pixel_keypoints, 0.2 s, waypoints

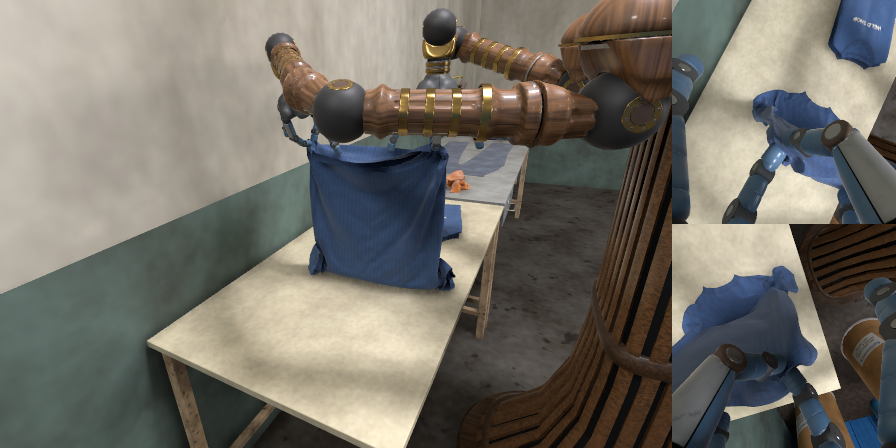R 264 -210 1005, 6 92 39, -11 39 -91, 0, tips 0 -10 175, 116 0 177, 1 9 173, -116 0 177. L -78 -257 1167, 23 69 69, 66 -63 41, 0, tips 0 11 175, 116 0 176, 0 -9 173, -115 0 177. Base. Camera 1492, -6 -92 -39

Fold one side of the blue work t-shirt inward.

R597324493594393496595396489t500517488i500500500m499476482r500500500 L461334496474384494470389494t500482488i500500500m499524482r499500500 B500500500
